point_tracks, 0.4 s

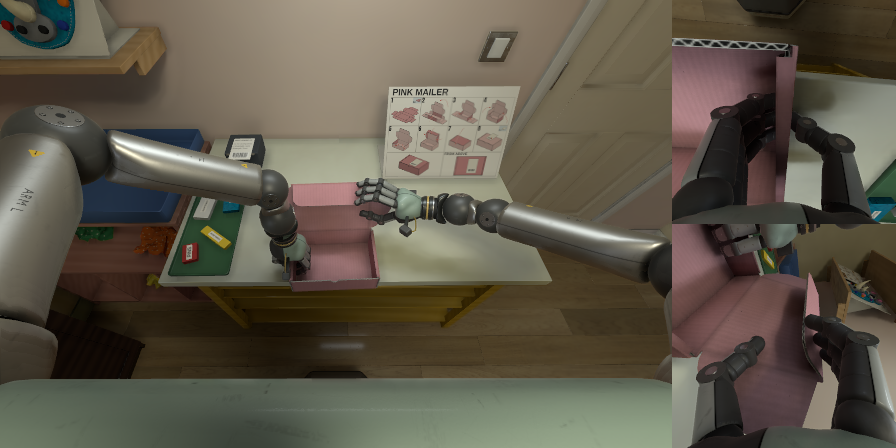R 74 -50 712, -95 -6 32, -20 -65 -73, 56, tips 0 -32 145, 23 31 146, 0 42 147, -23 51 146. L -119 116 766, 2 56 83, -100 2 2, 3, tips 0 11 142, 23 -11 145, 0 -10 145, -23 -9 145. Base. Head 0 55. Camera 715, 0 -57 -82
0: (409.5, 206.3, 0.674)
1: (364.5, 214.0, 0.740)
2: (360.9, 193.9, 0.684)
3: (0.000, -0.032, 0.145)
4: (0.023, 0.031, 0.146)
5: (0.000, 0.042, 0.147)
6: (-0.023, 0.051, 0.146)
10: (286.2, 242.4, 0.667)
11: (289.4, 263.5, 0.766)
12: (297.5, 263.3, 0.766)
13: (0.000, 0.011, 0.142)
14: (0.023, -0.011, 0.145)
15: (0.000, -0.010, 0.145)
16: (-0.023, -0.009, 0.145)
base: (0.000, 0.000, 0.000)
head: (-0.002, 0.960)

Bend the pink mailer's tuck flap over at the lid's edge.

0: (420.6, 193.2, 0.638)
1: (372.4, 203.9, 0.702)
2: (369.1, 181.1, 0.651)
3: (0.000, -0.037, 0.145)
4: (0.023, 0.037, 0.146)
5: (0.000, 0.035, 0.146)
6: (-0.023, 0.036, 0.147)
10: (286.0, 245.3, 0.677)
11: (289.4, 266.0, 0.776)
12: (296.3, 265.9, 0.776)
13: (0.000, -0.007, 0.133)
14: (0.023, -0.002, 0.142)
15: (0.000, -0.001, 0.142)
16: (-0.023, -0.001, 0.142)
head: (-0.003, 0.960)
